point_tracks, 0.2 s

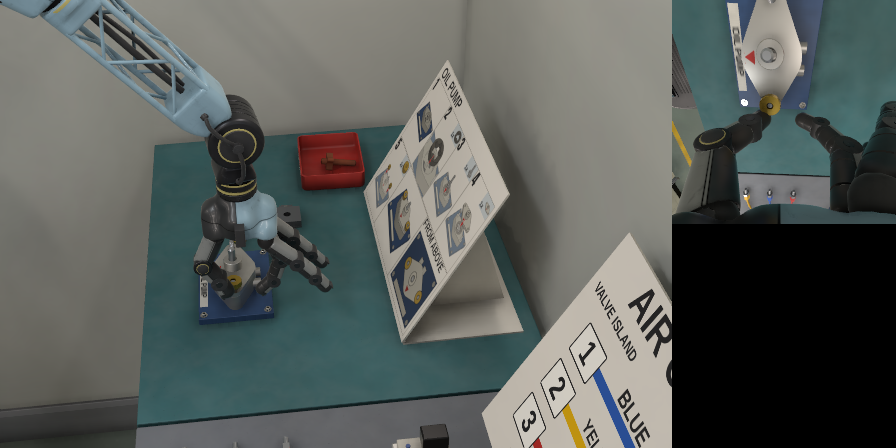R -142 94 1624, 2 81 58, 99 -8 7, 33, tips 0 -30 176, 30 123 159, 0 26 178, -30 123 158. Camera 1091, -3 -81 -58
0: (238.7, 221.0, 1.553)
1: (227.4, 284.6, 1.622)
2: (261.0, 281.9, 1.626)
3: (0.000, -0.030, 0.176)
4: (0.030, 0.123, 0.159)
5: (0.000, 0.026, 0.178)
6: (-0.030, 0.123, 0.158)

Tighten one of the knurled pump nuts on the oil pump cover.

0: (237.2, 210.8, 1.572)
1: (226.8, 274.1, 1.641)
2: (259.0, 271.5, 1.644)
3: (0.000, -0.029, 0.176)
4: (0.030, 0.124, 0.157)
5: (0.000, 0.025, 0.178)
6: (-0.030, 0.124, 0.158)
